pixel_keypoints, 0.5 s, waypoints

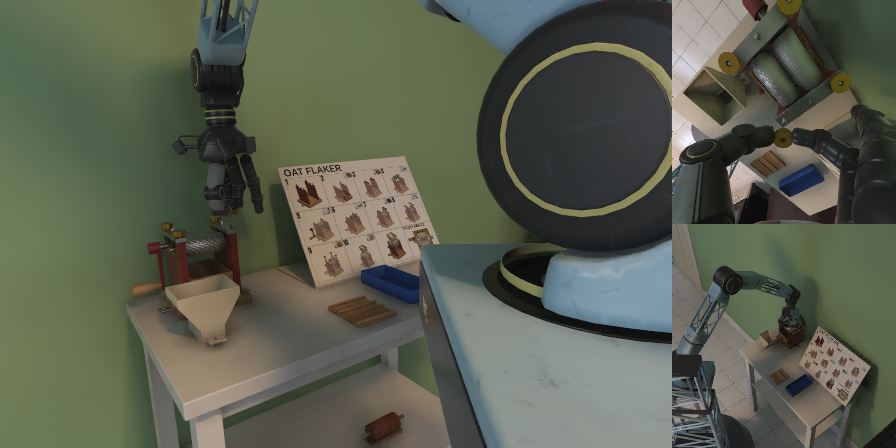R -217 -22 891, 5 98 20, 14 -20 97, 18, tips 0 -23 158, 30 95 176, 0 18 160, -30 94 176. Base. Camera 1155, -4 -98 -22

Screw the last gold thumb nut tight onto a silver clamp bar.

R389402503392492512397489495t500503499i500500500m500493497r500501500 B500500500
